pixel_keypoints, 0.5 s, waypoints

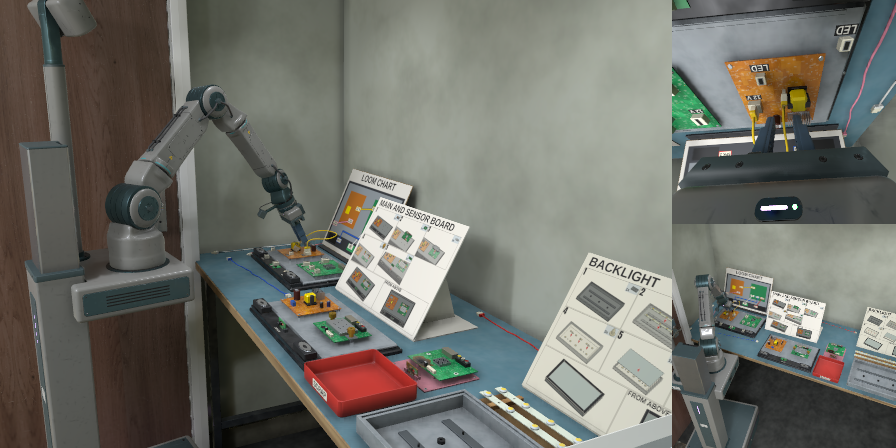R -116 48 2128, 38 85 38, -42 -21 88, 25. Base. Camera 1431, 0 -97 -23

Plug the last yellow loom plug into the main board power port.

R451475500467521506465518495 B500500500
